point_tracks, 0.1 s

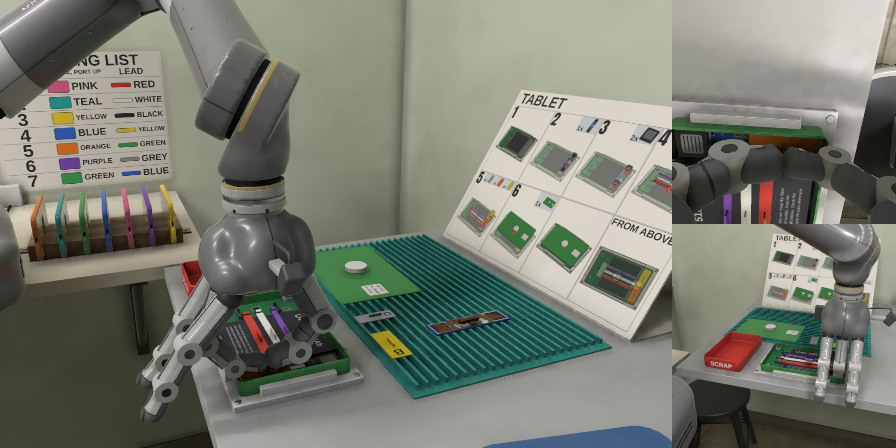R -74 152 594, 2 95 31, -92 13 -36, 0, tips 0 -12 155, 30 115 164, 0 8 156, -30 114 166. Camera 1152, 0 -95 -31
0: (257.6, 261.5, 0.557)
1: (273.5, 365.7, 0.598)
2: (255.0, 370.0, 0.590)
3: (0.000, -0.012, 0.155)
4: (0.030, 0.115, 0.164)
5: (0.000, 0.008, 0.156)
6: (-0.030, 0.114, 0.166)

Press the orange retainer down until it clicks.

0: (258.7, 263.1, 0.558)
1: (273.4, 366.9, 0.599)
2: (255.1, 371.3, 0.592)
3: (0.000, -0.011, 0.157)
4: (0.030, 0.116, 0.164)
5: (0.000, 0.005, 0.159)
6: (-0.030, 0.117, 0.164)
